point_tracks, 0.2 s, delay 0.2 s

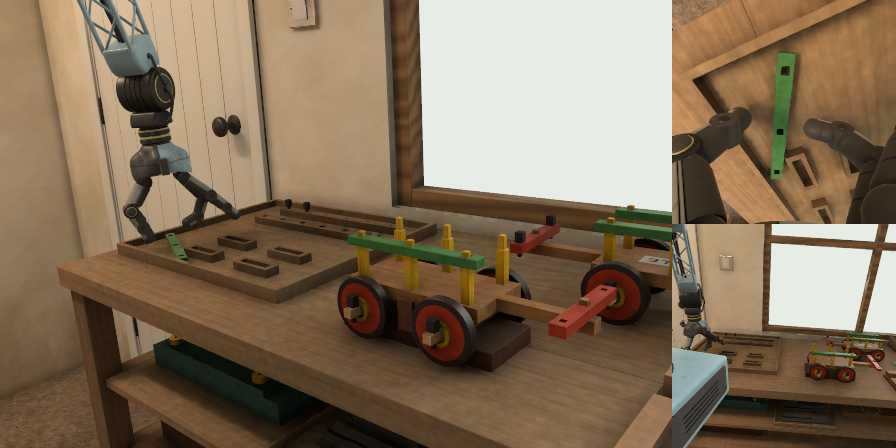R -330 10 1260, 11 95 28, 91 -21 35, 55, tips 0 -48 174, 30 124 157, 0 30 160, -30 124 157. Camera 1181, -6 -96 -26
0: (160.6, 169.8, 1.227)
1: (152.9, 231.8, 1.247)
2: (190.2, 224.0, 1.274)
3: (0.000, -0.048, 0.174)
4: (0.030, 0.124, 0.157)
5: (0.000, 0.030, 0.160)
6: (-0.030, 0.124, 0.157)

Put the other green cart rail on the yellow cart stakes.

0: (161.2, 174.5, 1.228)
1: (159.8, 235.0, 1.253)
2: (184.8, 229.7, 1.271)
3: (0.000, -0.031, 0.158)
5: (0.000, 0.021, 0.160)
6: (-0.030, 0.124, 0.158)
